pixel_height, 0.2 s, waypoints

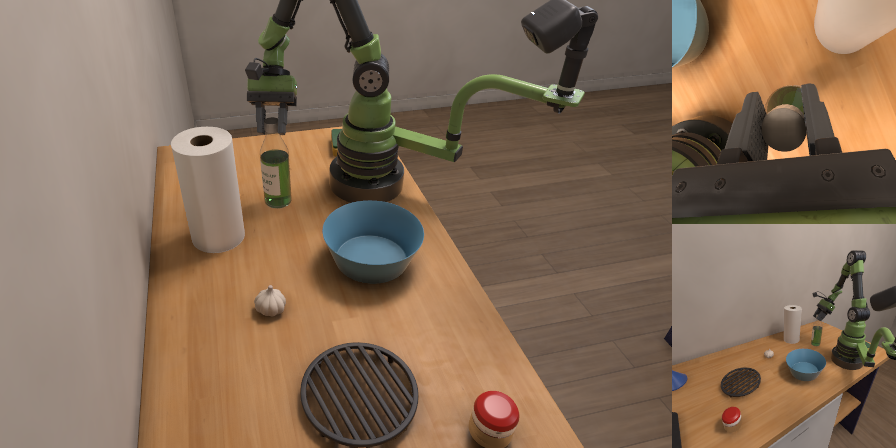R -132 512 963, -3 82 -57, -100 0 6, 31. Camera 707, 0 62 78, 100 0 0

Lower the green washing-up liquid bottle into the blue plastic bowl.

R271116221500499500469
